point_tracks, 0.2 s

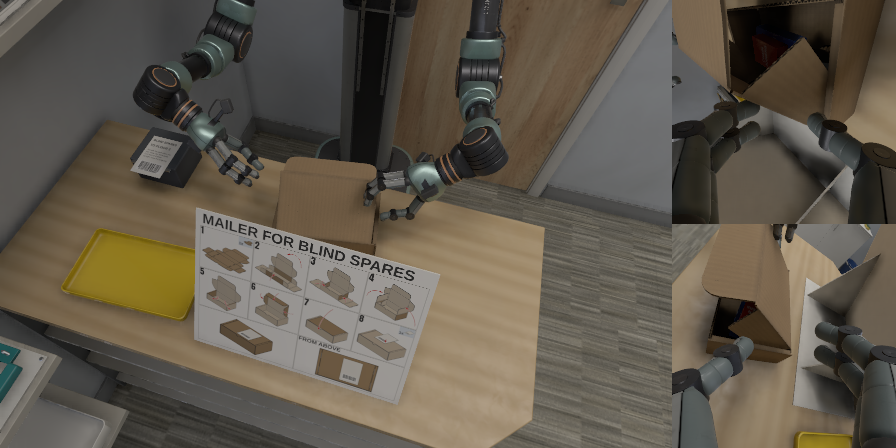R -170 -110 927, 74 62 25, -7 44 -90, 54, tips 0 -36 145, 12 35 146, -12 35 146. L 88 -36 945, -79 42 44, 61 60 52, 42, tips 0 30 145, 12 -29 147, -12 -29 146. Base. Camera 905, 1 -53 -84
0: (204.2, 129.6, 0.898)
1: (256.0, 163.4, 0.961)
2: (247.5, 175.5, 0.894)
3: (0.000, -0.036, 0.145)
4: (0.012, 0.035, 0.146)
5: (-0.012, 0.035, 0.146)
10: (428.3, 178.9, 0.892)
11: (385.6, 214.6, 0.961)
12: (369.0, 196.2, 0.929)
13: (0.000, 0.030, 0.145)
14: (0.012, -0.029, 0.147)
15: (-0.012, -0.029, 0.146)
base: (0.000, 0.000, 0.000)

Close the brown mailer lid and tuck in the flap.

0: (203.8, 127.0, 0.897)
1: (257.7, 158.9, 0.957)
2: (244.7, 175.4, 0.894)
3: (0.000, -0.038, 0.145)
4: (0.012, 0.037, 0.146)
5: (-0.012, 0.037, 0.146)
10: (428.3, 179.0, 0.892)
11: (385.5, 214.5, 0.961)
12: (369.3, 196.6, 0.930)
13: (0.000, 0.029, 0.146)
14: (0.012, -0.025, 0.146)
15: (-0.012, -0.029, 0.147)
